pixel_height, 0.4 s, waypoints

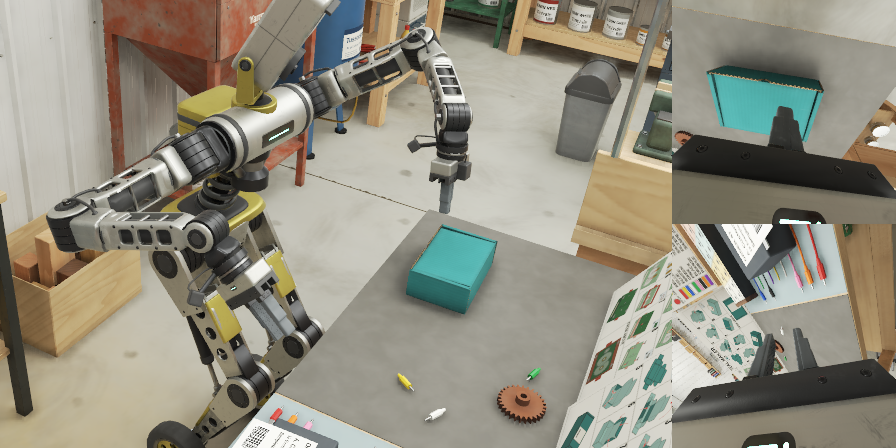R -16 860 1035, 66 68 -34, -48 72 50, 26. L 323 873 1514, 4 99 -15, 51 11 85, 0. Base. Camera 1020, 5 53 85, 100 -9 0

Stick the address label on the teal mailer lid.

R220383160478476501503 L444206147500500500501 B500500500
